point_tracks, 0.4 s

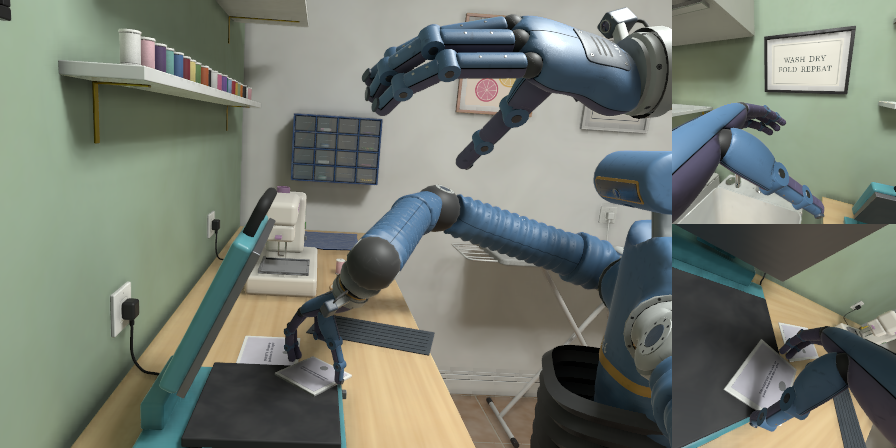R -35 254 897, -6 98 20, -73 -18 66, 97, tips 15 -13 142, 24 97 142, 7 99 142, -9 32 69. L 79 -85 425, -75 39 53, 65 34 67, 116, tips 15 27 139, 23 -111 142, 6 -111 142, -11 -111 137. Camera 508, 6 -98 -20
0: (319.3, 300.7, 0.874)
1: (339.2, 376.0, 0.859)
2: (294.0, 352.2, 0.936)
3: (0.015, -0.013, 0.142)
4: (0.024, 0.097, 0.142)
5: (0.007, 0.099, 0.142)
6: (-0.009, 0.032, 0.069)
10: (568.4, 42.0, 0.361)
11: (465.8, 158.3, 0.471)
12: (380.7, 81.1, 0.379)
13: (0.015, 0.027, 0.139)
14: (0.023, -0.111, 0.142)
15: (0.006, -0.111, 0.142)
16: (-0.011, -0.111, 0.137)

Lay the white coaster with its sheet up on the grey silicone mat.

0: (319.4, 299.9, 0.873)
1: (343.2, 377.2, 0.853)
2: (290.9, 349.9, 0.942)
3: (0.015, -0.023, 0.140)
4: (0.024, 0.106, 0.142)
5: (0.006, 0.107, 0.142)
6: (-0.009, 0.032, 0.070)
10: (568.2, 42.6, 0.361)
11: (465.7, 158.7, 0.471)
12: (380.6, 81.5, 0.379)
